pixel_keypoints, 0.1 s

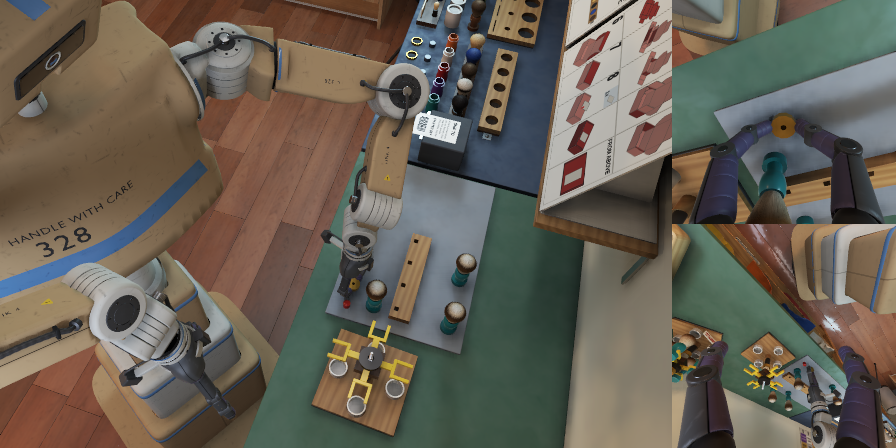R -196 227 893, 17 45 88, -46 -75 48, 126, tips 0 -74 146, 0 74 147. L 39 131 1258, -3 54 84, 56 -69 46, 23, tips 0 20 146, 0 -20 146. Base. Camera 1151, 2 -54 -84

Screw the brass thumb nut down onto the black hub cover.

Rt500500500i500500500 L520547500520580497513593503t500492497i500514495 B500500500
